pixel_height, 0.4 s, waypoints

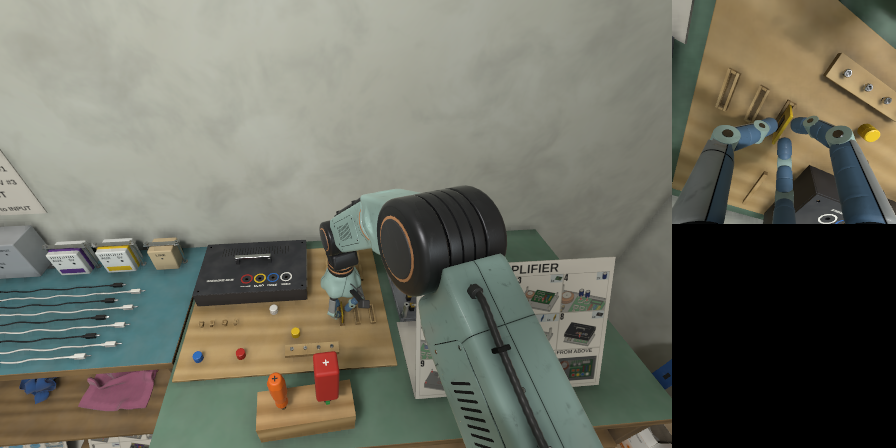R 12 712 493, 1 100 -1, -100 1 -7, 19, tips 0 -17 147, 15 9 147, -15 9 147. Base. Camera 762, 0 66 75, 100 0 0

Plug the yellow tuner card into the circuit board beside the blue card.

R340307045500500500493t500505500i495497500m505497500 B500500500
